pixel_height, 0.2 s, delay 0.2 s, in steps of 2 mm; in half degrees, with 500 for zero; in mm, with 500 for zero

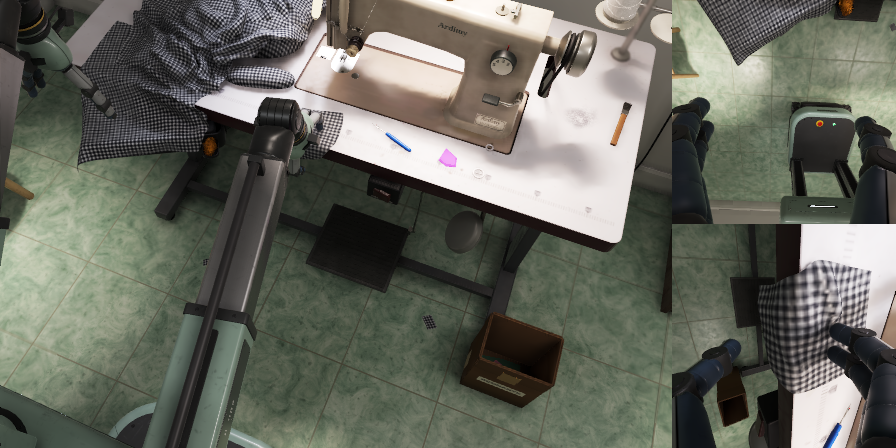R -55 964 720, 14 90 42, 28 -44 85, 80, tips 0 -49 146, 12 49 146, -12 49 146. L -449 752 664, 0 100 0, 93 0 -38, 126, tips 0 75 145, 12 -74 147, -12 -74 147. Camera 1716, 0 87 49, 100 0 0

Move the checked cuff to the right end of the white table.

R307144377499501501475t500513500i500486500m500486500 L070097482
